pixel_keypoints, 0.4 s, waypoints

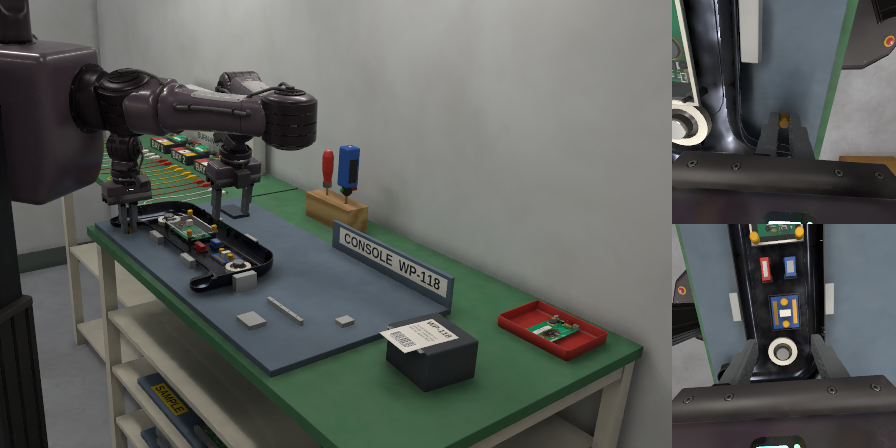R -235 -29 1571, -15 87 46, 80 -17 58, 62. L -520 9 1765, -5 94 34, -80 17 -58, 12. Base. Camera 664, 4 -94 -34

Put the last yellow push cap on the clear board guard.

R399406500 L294410493292480495301477491 B500500500
